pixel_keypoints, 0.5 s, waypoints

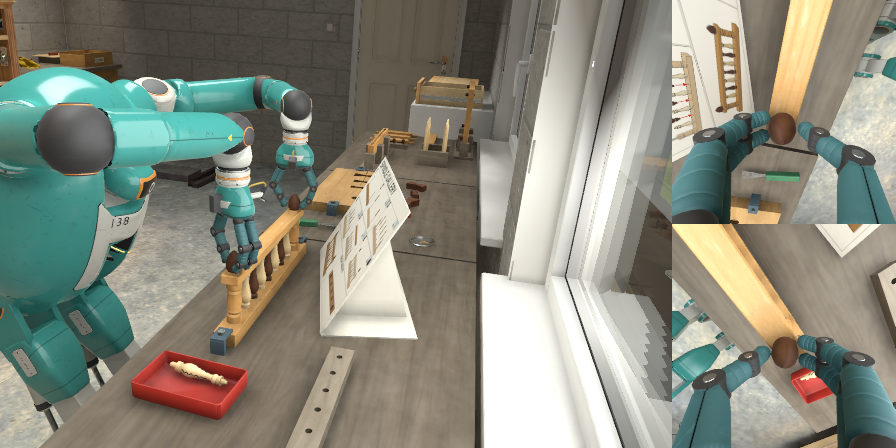R -190 65 1059, -5 94 34, 71 28 -65, 30, tips 0 -24 146, 12 23 146, -12 24 147. L -104 -56 1408, -5 93 35, -100 -7 4, 31, tips 0 24 146, 12 -23 146, -12 -24 147. Base. Camera 594, 6 -94 -35

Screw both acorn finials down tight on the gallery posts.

R397459498383553475412550523t500500500i500501500m500501500 L459394499451470481463461516t500501500i500499500m500500500 B500500500
